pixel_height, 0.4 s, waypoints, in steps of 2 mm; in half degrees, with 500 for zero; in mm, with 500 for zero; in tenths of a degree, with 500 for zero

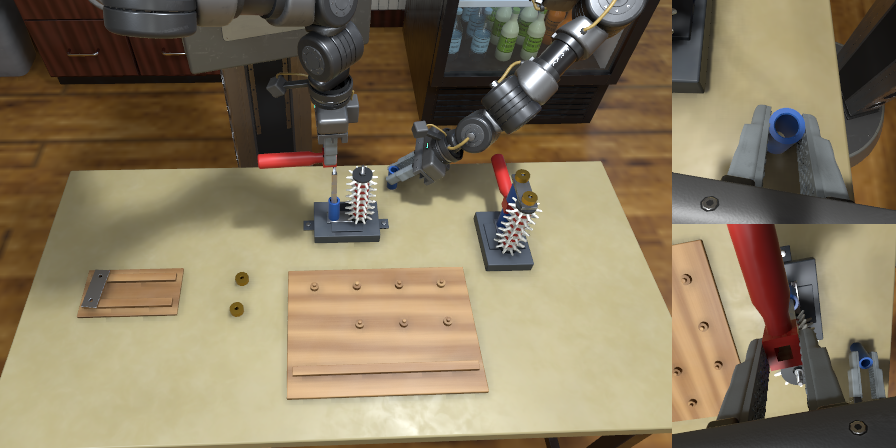R -1 690 681, 0 100 0, -10 0 100, 23. L 137 872 797, -70 71 11, 16 0 99, 21. Base. Camera 1672, 1 80 60, 100 -2 0

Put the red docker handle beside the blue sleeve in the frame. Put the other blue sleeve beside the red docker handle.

R334152486501507500477 L393173400500500500479 B500500500
